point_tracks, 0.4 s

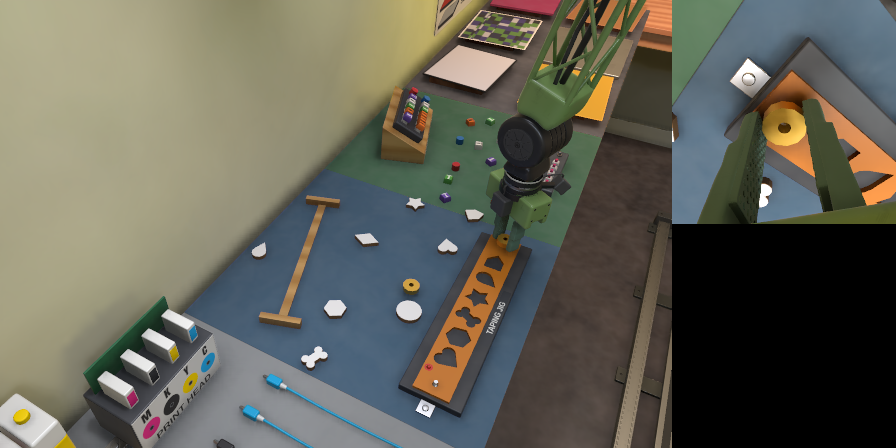R 319 36 1050, 0 75 67, 45 60 -67, 29. Base. Camera 753, -1 -74 -67
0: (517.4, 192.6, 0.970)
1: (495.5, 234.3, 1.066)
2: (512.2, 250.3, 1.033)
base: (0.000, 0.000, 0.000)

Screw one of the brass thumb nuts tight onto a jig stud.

0: (516.8, 192.4, 0.970)
1: (499.9, 238.6, 1.057)
2: (506.4, 245.4, 1.043)
